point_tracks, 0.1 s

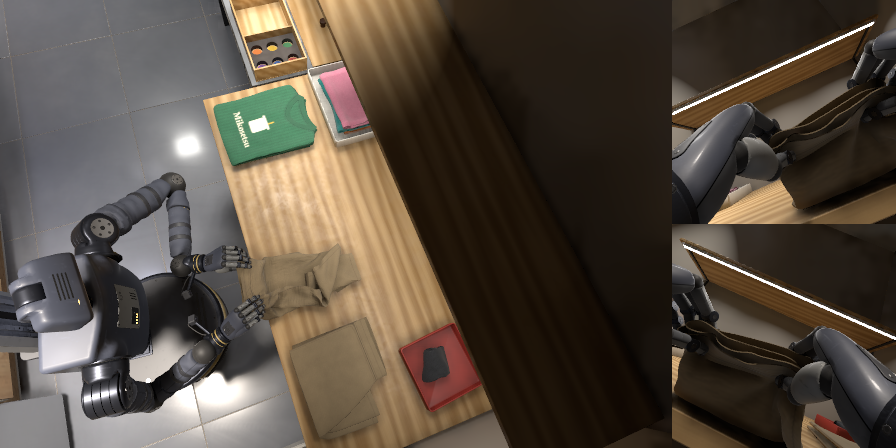R -252 244 1257, 66 -49 56, 36 -45 -82, 0, tips 13 44 122, 21 57 125, 3 57 125, -12 51 121, -27 53 109. L -293 138 1296, 92 13 37, -39 39 83, 0, tips 17 -42 123, 20 -58 126, 3 -53 125, -13 -49 122, -27 -51 109. Base. Camera 2136, 7 -31 -95
0: (224.9, 323.5, 1.190)
1: (255.3, 300.5, 1.265)
2: (256.5, 298.7, 1.249)
3: (0.013, 0.044, 0.122)
4: (0.021, 0.057, 0.125)
5: (0.003, 0.057, 0.125)
6: (-0.012, 0.051, 0.121)
7: (-0.027, 0.053, 0.109)
10: (207.7, 261.5, 1.252)
11: (245.1, 266.0, 1.304)
12: (246.3, 264.1, 1.288)
13: (0.017, -0.042, 0.123)
14: (0.020, -0.058, 0.126)
15: (0.003, -0.053, 0.125)
16: (-0.013, -0.049, 0.122)
17: (-0.027, -0.051, 0.109)
base: (0.000, 0.000, 0.000)

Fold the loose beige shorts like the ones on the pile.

0: (232.0, 321.1, 1.164)
1: (260.5, 298.3, 1.249)
2: (262.5, 296.3, 1.234)
3: (0.021, 0.078, 0.101)
4: (0.019, 0.035, 0.115)
5: (0.005, 0.045, 0.120)
10: (212.6, 258.1, 1.224)
11: (249.2, 263.4, 1.288)
12: (251.2, 261.4, 1.273)
13: (0.021, -0.078, 0.101)
14: (0.020, -0.031, 0.114)
15: (0.005, -0.043, 0.120)
